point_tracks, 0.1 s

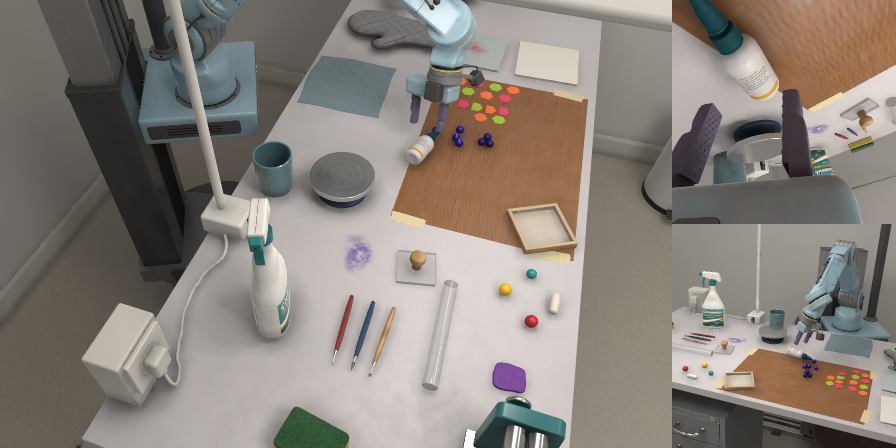R 209 -203 1170, -4 86 51, 73 37 -57, 53. Base. Camera 858, 0 -64 -77
0: (445.4, 65.0, 1.109)
1: (422.4, 118.9, 1.190)
2: (452.4, 128.7, 1.149)
base: (0.000, 0.000, 0.000)

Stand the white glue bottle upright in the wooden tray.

0: (443.5, 75.9, 1.136)
1: (419.1, 129.7, 1.209)
2: (450.1, 138.3, 1.171)
